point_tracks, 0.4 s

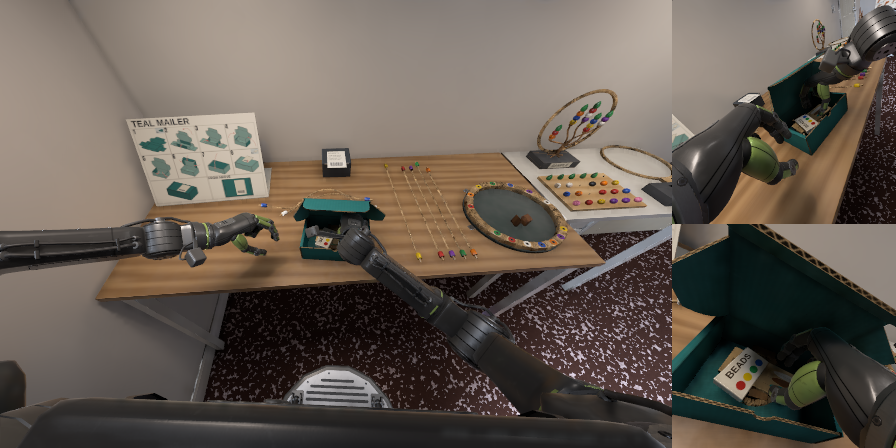R 21 33 705, -15 41 90, 21 -88 43, 38, tips 15 20 125, 24 75 125, 7 72 125, -10 40 66, -21 39 60. L -180 52 591, 47 51 71, -55 81 -22, 31, tips 15 -24 124, 23 -70 125, 7 -70 126, -10 -40 67, -22 -39 59. Base. Head 2 50. Camera 1417, 0 -64 -77
0: (349.7, 216.9, 0.597)
1: (339.9, 241.9, 0.692)
2: (343.5, 225.2, 0.718)
3: (0.015, 0.020, 0.125)
4: (0.024, 0.075, 0.125)
5: (0.007, 0.072, 0.125)
6: (-0.010, 0.040, 0.066)
7: (-0.021, 0.039, 0.060)
10: (230.1, 218.8, 0.505)
11: (260.8, 251.0, 0.585)
12: (272.8, 234.8, 0.596)
13: (0.015, -0.024, 0.124)
14: (0.023, -0.070, 0.125)
15: (0.007, -0.070, 0.126)
16: (-0.010, -0.040, 0.067)
17: (-0.022, -0.039, 0.059)
base: (0.000, 0.000, 0.000)
head: (0.036, 0.874)

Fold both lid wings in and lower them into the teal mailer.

0: (362.5, 220.3, 0.588)
1: (345.3, 238.5, 0.690)
2: (345.7, 222.9, 0.704)
3: (0.015, 0.027, 0.124)
4: (0.024, 0.070, 0.125)
5: (0.007, 0.067, 0.124)
6: (-0.010, 0.040, 0.065)
7: (-0.021, 0.039, 0.058)
10: (230.2, 218.7, 0.505)
11: (260.9, 250.8, 0.585)
12: (272.8, 234.9, 0.597)
17: (-0.021, -0.039, 0.058)
